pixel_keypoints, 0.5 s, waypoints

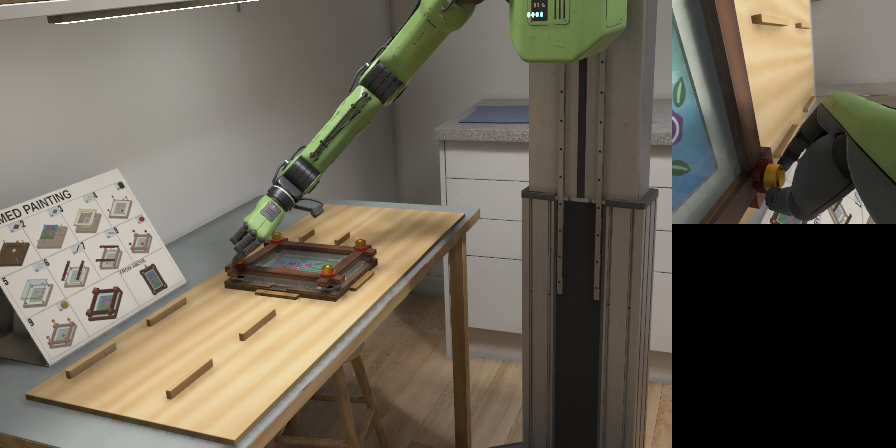R -210 69 1719, -65 68 34, -17 31 -94, 9, tips 15 30 124, 15 64 125, 6 43 74, -10 40 66. Base. Camera 648, -7 -95 -30

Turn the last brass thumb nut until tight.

R408485476406543494398547505t502516495i503480494m500500495r500500495 B500500500
